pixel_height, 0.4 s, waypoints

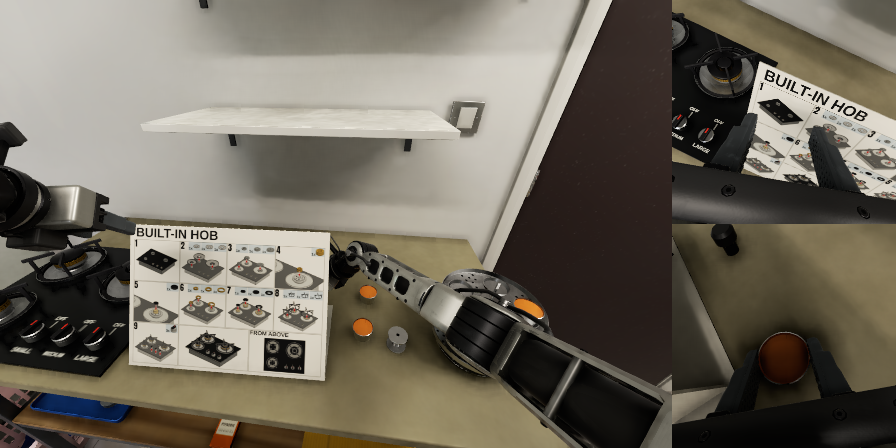R -72 509 513, -63 71 32, 45 0 89, 46. L -365 214 331, -10 71 70, 99 1 14, 53. Base. Camera 540, 0 53 85, 100 0 0

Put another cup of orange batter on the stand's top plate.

R312275055500500500490 L104228326
